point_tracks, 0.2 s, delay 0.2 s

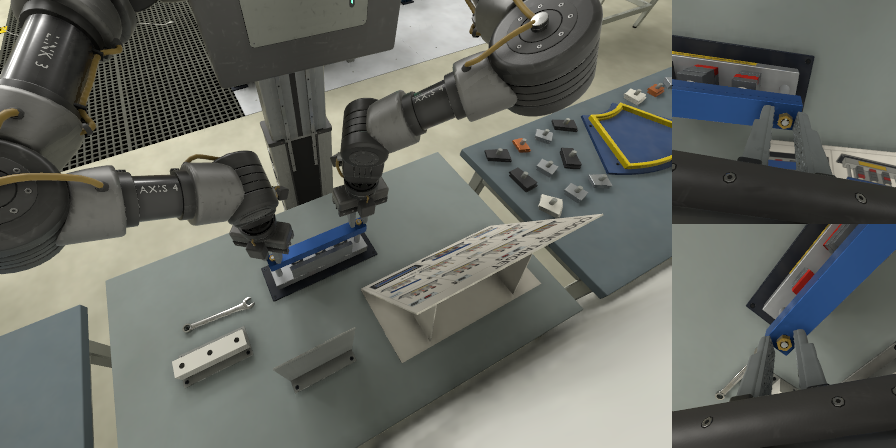R -144 72 674, 1 53 85, 98 16 -11, 21. L 53 -10 724, 2 53 85, 94 -31 17, 21. Base. Camera 741, -1 -53 -85
0: (258.9, 227.4, 0.572)
1: (262.1, 253.7, 0.676)
2: (279.7, 256.7, 0.672)
10: (359.7, 187.3, 0.622)
11: (364.8, 216.1, 0.727)
12: (349.0, 221.3, 0.720)
base: (0.000, 0.000, 0.000)

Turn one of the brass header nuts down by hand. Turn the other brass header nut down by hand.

0: (259.0, 227.4, 0.572)
1: (262.3, 253.7, 0.676)
2: (279.7, 256.7, 0.672)
10: (360.2, 187.6, 0.622)
11: (360.8, 212.5, 0.733)
12: (353.7, 225.4, 0.714)
